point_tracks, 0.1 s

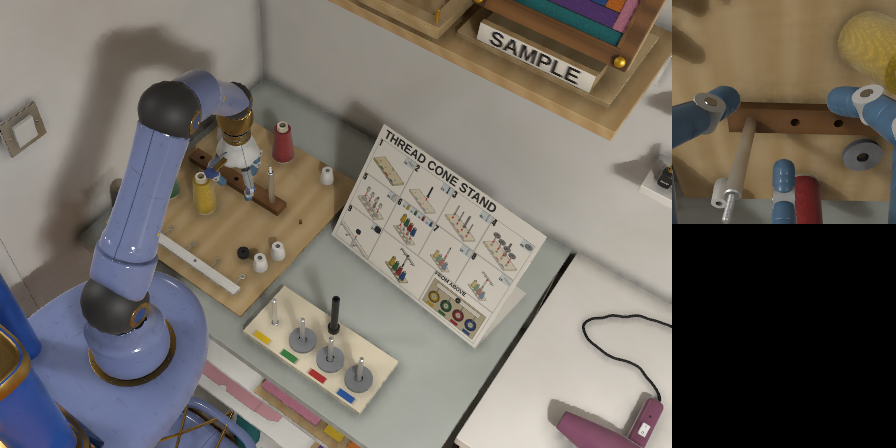R -213 -95 1694, -4 59 80, -43 -74 52, 66, tips 0 -41 147, 35 20 146, -36 21 147. Base. Camera 1439, 4 -59 -80
0: (236.7, 144.6, 1.597)
1: (247.2, 194.6, 1.671)
2: (233.0, 167.3, 1.716)
3: (0.000, -0.041, 0.147)
4: (0.035, 0.020, 0.146)
5: (-0.036, 0.021, 0.147)
base: (0.000, 0.000, 0.000)

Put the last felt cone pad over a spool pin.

0: (233.7, 130.2, 1.636)
1: (244.2, 179.4, 1.711)
2: (230.3, 152.8, 1.756)
4: (0.036, 0.021, 0.146)
